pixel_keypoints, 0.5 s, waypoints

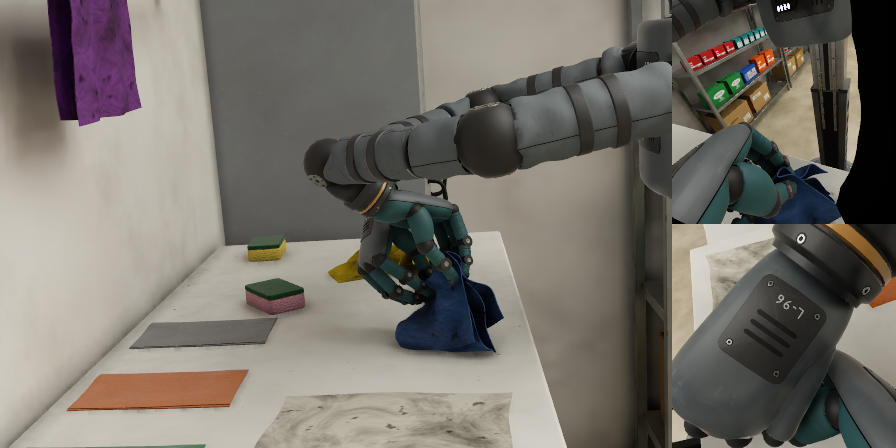R 123 92 1228, 69 72 -1, -59 56 -58, 0, tips 16 34 124, 21 49 125, 4 48 126, -13 47 122, -27 49 109. L 158 63 1173, 41 91 -9, -79 30 -54, 0, tips 14 -39 124, 20 -53 124, 4 -51 127, -13 -47 121, -27 -49 109. Camera 401, -8 -98 -19

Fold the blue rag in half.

R536433488580545494570554494t505543477i497476487m501487493r500501500l500500500 L589401476606537493617532494t507461477i500518491m502516491r500500500l500499500
